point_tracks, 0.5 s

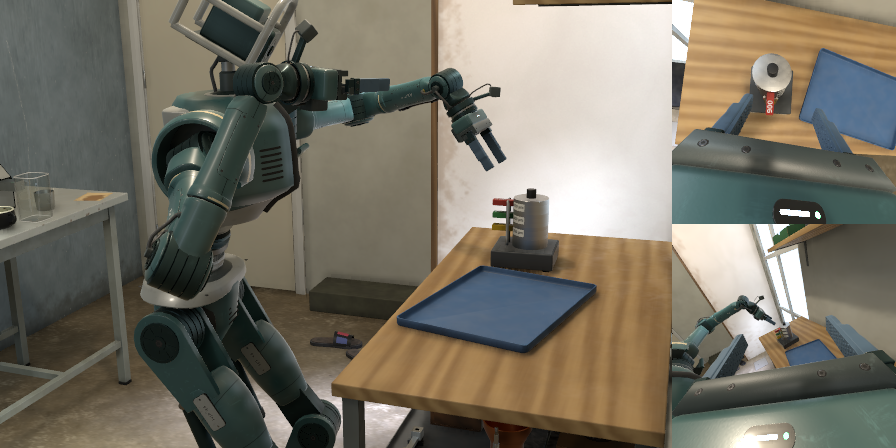R 36 -240 1446, 74 -13 66, 67 21 -71, 110. L 361 -144 1963, 52 85 -4, -47 25 -85, 83. Base. Camera 626, -3 -97 -26
0: (301.7, 81.5, 1.367)
1: (330.7, 76.8, 1.492)
2: (383.8, 83.9, 1.400)
10: (465.3, 115.5, 1.967)
11: (486.0, 164.3, 1.919)
12: (499.9, 155.8, 2.006)
base: (0.000, 0.000, 0.000)

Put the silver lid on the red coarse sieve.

0: (301.7, 81.5, 1.367)
1: (330.8, 76.8, 1.492)
2: (383.9, 83.9, 1.399)
10: (451.4, 111.9, 1.966)
11: (469.3, 161.8, 1.906)
12: (487.7, 151.7, 2.016)
